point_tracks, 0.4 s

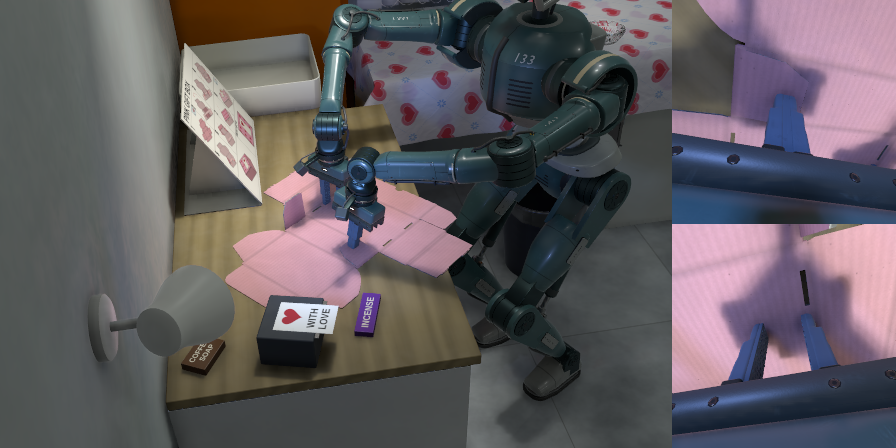R -5 -53 1869, 5 80 60, -76 -36 55, 36. L 39 40 1726, -10 78 62, -74 -47 48, 0. Base. Camera 1102, -7 -79 -60
0: (329.9, 159.1, 1.797)
1: (341.6, 205.1, 1.854)
2: (324.2, 197.2, 1.884)
10: (359.0, 198.0, 1.652)
11: (349.2, 238.6, 1.731)
12: (356.0, 243.0, 1.722)
base: (0.000, 0.000, 0.000)

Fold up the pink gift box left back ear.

0: (330.9, 166.4, 1.812)
1: (342.7, 211.5, 1.870)
2: (325.3, 203.5, 1.900)
10: (366.8, 195.8, 1.632)
11: (359.3, 235.3, 1.716)
12: (366.3, 239.7, 1.706)
